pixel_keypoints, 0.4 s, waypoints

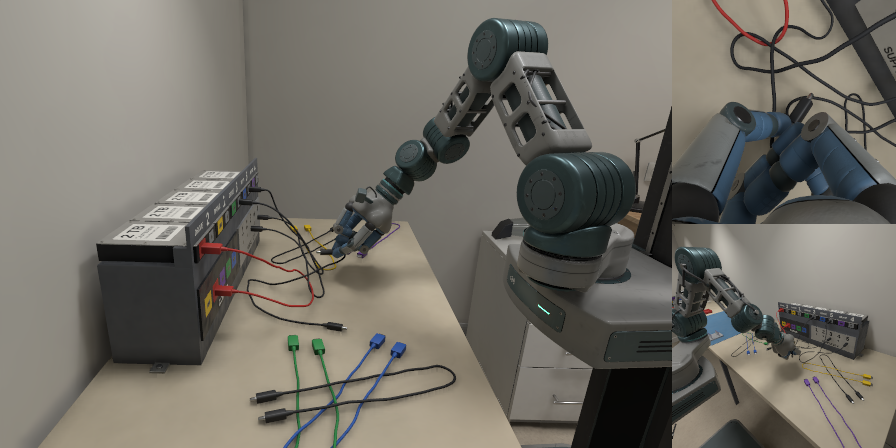R 4 61 940, -64 75 16, -15 -32 93, 0, tips 0 -4 154, -23 0 95, 0 11 154, 16 0 125. Base. Camera 434, 3 -94 -33

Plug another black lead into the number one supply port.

R519459477483520489482516489t500510494i499500503m500490494r504500495 B500500500
